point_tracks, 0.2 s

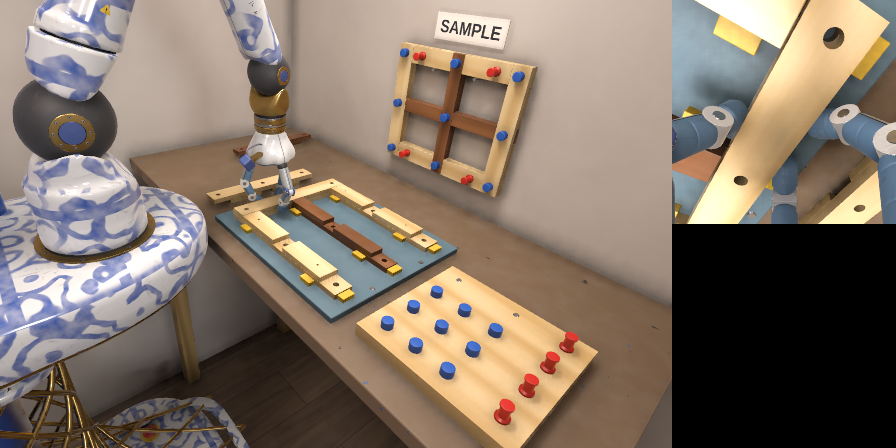R -131 -51 849, -6 85 52, -64 -43 64, 39, tips 0 -34 146, 20 12 145, -21 13 145. Base. Camera 1276, 6 -86 -51
0: (269.9, 143.1, 0.787)
1: (279.4, 204.2, 0.830)
2: (264.0, 193.1, 0.868)
3: (0.000, -0.034, 0.146)
4: (0.020, 0.012, 0.145)
5: (-0.021, 0.013, 0.145)
base: (0.000, 0.000, 0.000)

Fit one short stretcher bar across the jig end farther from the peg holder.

0: (270.8, 144.0, 0.786)
1: (277.7, 203.6, 0.835)
2: (266.0, 195.0, 0.863)
3: (0.000, -0.033, 0.146)
4: (0.019, 0.012, 0.145)
5: (-0.020, 0.013, 0.145)
